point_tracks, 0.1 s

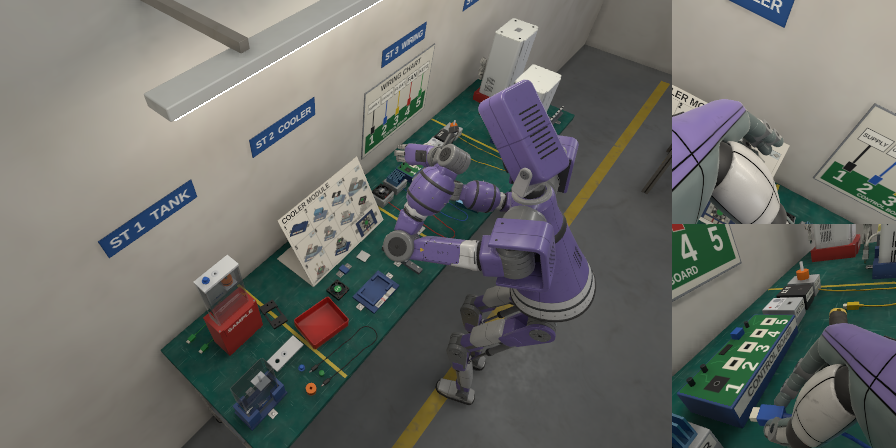R 381 -180 1944, -58 14 81, 57 -64 52, 5, tips 16 32 124, 17 59 126, 7 45 64, -10 43 57. L 263 -241 1476, 20 -22 96, 98 4 -19, 96, tips 15 12 123, 21 -106 124, 4 -106 125, -13 -107 122. Base. Camera 1454, -1 -63 -78
0: (446.6, 174.3, 1.847)
1: (423.4, 182.3, 1.938)
2: (426.1, 178.9, 1.950)
3: (0.016, 0.032, 0.124)
4: (0.017, 0.059, 0.126)
5: (0.007, 0.045, 0.064)
6: (-0.010, 0.043, 0.057)
10: (415.7, 150.6, 1.361)
11: (435.2, 148.2, 1.465)
12: (398.7, 147.8, 1.487)
13: (0.015, 0.012, 0.123)
14: (0.021, -0.106, 0.124)
15: (0.004, -0.106, 0.125)
16: (-0.013, -0.107, 0.122)
base: (0.000, 0.000, 0.000)

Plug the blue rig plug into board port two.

0: (446.2, 173.8, 1.847)
1: (423.4, 181.5, 1.939)
2: (425.6, 178.7, 1.950)
3: (0.017, 0.041, 0.122)
4: (0.018, 0.051, 0.123)
